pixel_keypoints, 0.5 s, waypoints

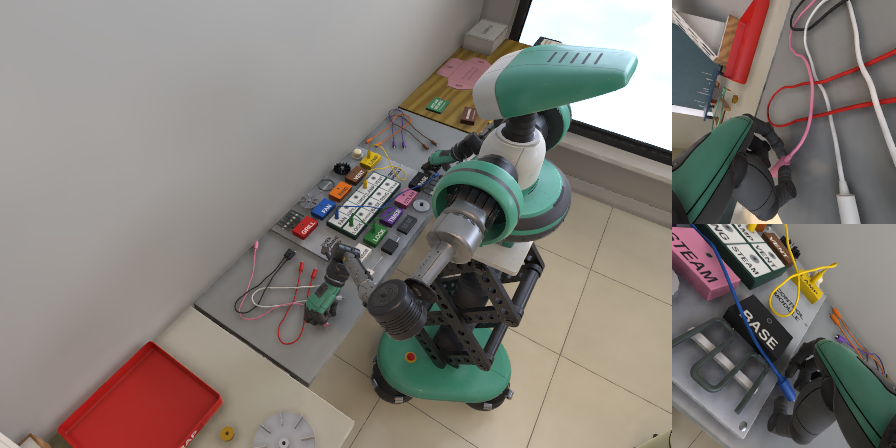R 380 -179 1663, 2 61 79, -91 -31 27, 14, tips 17 26 106, 17 68 107, 6 43 75, -10 40 65, -21 39 59. L -35 283 1242, 19 86 47, 87 -37 33, 2, tips 17 -35 106, 20 -58 108, 6 -45 63, -10 -43 56, -22 -42 51. Base. Camera 1942, 0 -67 -75

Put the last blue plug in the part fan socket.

R602395500601430501594428499t500505500i501494500m500500500r500500500l500500500 L478596500489644499484647501t502489494i501508496m500500500r500500500l501501501 B500500500
